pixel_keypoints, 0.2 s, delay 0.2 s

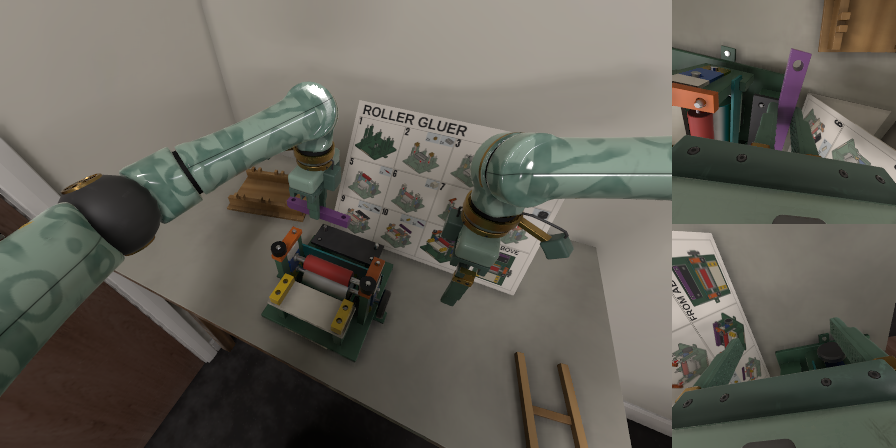R 202 75 471, 0 66 75, -43 68 -60, 110. L -38 -31 579, -1 66 75, 43 -67 60, 17. Base. Head 0 49. Camera 535, 0 -66 -75

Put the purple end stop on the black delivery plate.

R646494499624523503611615496 L516429465515494463511504478
